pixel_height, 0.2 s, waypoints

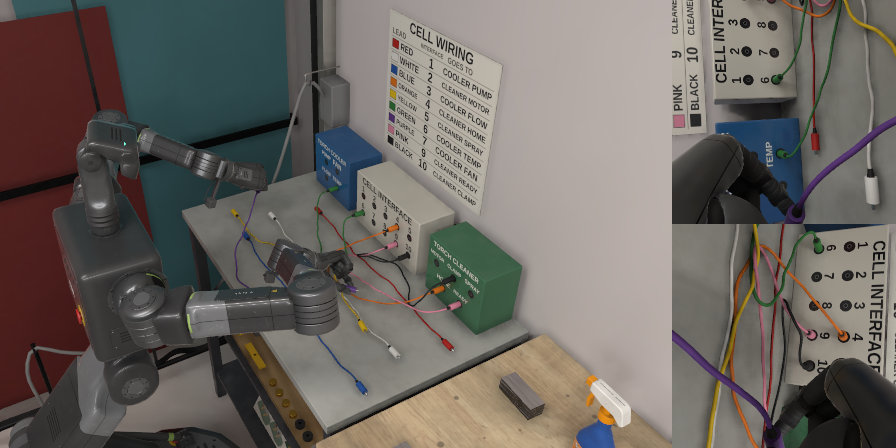R 30 1135 1292, 68 71 -20, 29 0 96, 2, tips 17 35 124, 17 59 126, 6 45 63, -10 43 56, -22 42 51. L -233 1084 1680, 11 71 70, -99 0 15, 2, tips 15 -34 124, 16 -58 125, 7 -45 62, -10 -43 56, -22 -42 51. Base. Camera 1215, 0 59 81, 100 0 0

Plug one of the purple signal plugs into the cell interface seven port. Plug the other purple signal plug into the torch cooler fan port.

R347286079500500500498t502514496i501487496m500501499r500500500l500500500 L258187130500500500498t503487496i502513495m500500500r500500500l500499499 B500500500
